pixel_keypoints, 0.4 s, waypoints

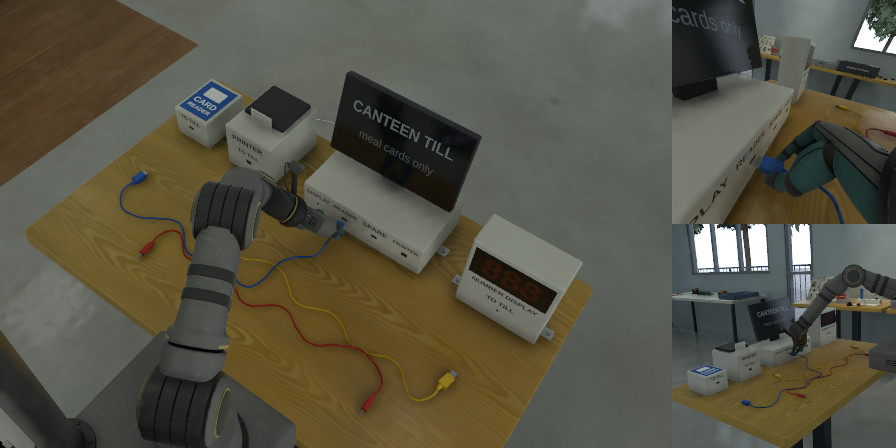R -1 10 1394, 31 15 94, 79 52 -34, 7, tips 13 25 105, 13 51 105, 5 38 53. Base. Camera 1913, 4 -60 -80

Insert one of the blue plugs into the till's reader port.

R482488503497499502505506504t501506498i501493498m500500500 B500500500
